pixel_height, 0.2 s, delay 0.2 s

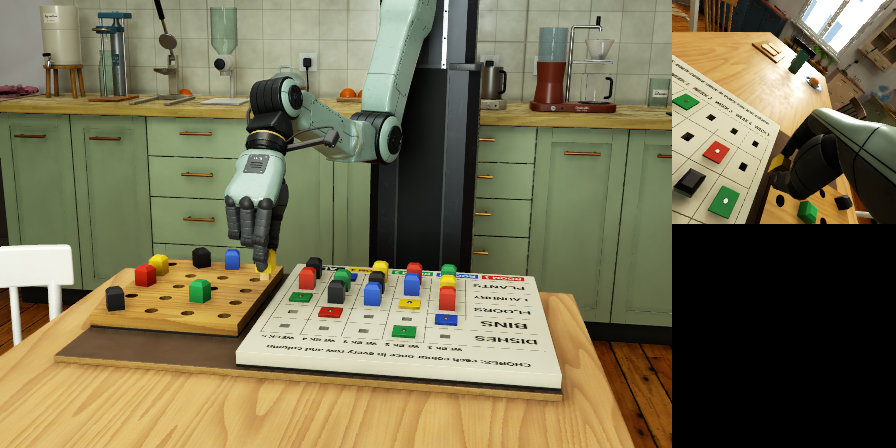R -107 343 1142, 0 100 -1, -23 -1 -97, 10, tips 19 36 149, 21 74 150, 8 54 76, -13 52 67. Camera 463, 0 25 97, 100 -1 0

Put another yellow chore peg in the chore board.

R291280084500494499490t501516496i502485496m500499501r500500500
